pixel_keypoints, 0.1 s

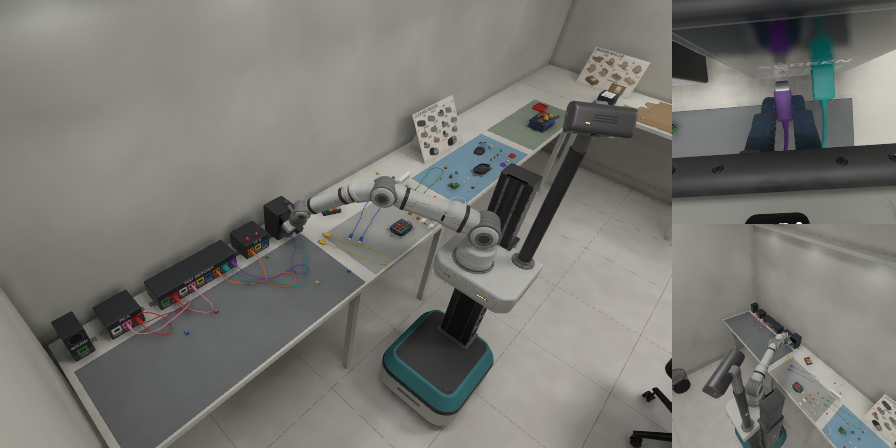R -218 43 1999, -35 46 82, 70 -45 55, 15. Base. Camera 1419, 6 -75 -66

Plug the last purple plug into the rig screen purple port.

R459494500450514502454511498 B500500500
